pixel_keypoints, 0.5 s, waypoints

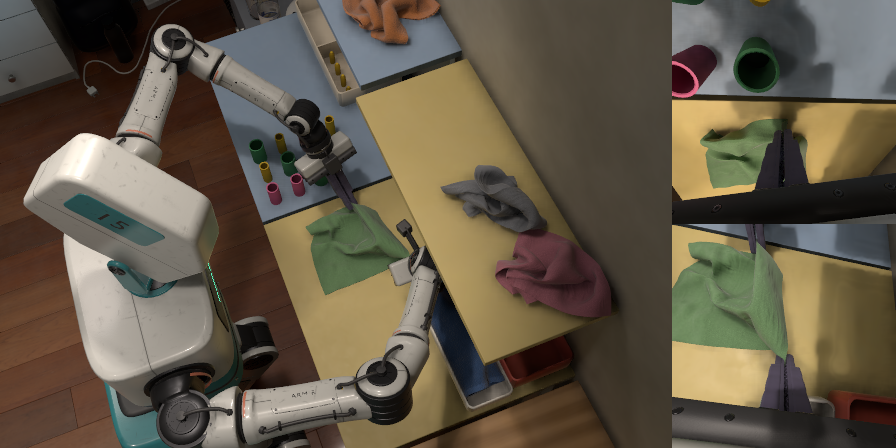R 170 87 1628, -3 4 100, 93 -37 5, 2. L 33 -51 1703, 40 68 62, 80 -58 12, 3. Base. Camera 1515, -9 -47 -88

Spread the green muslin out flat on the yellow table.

R585558502572559502578556502 L488420506513470506503480505 B500500500
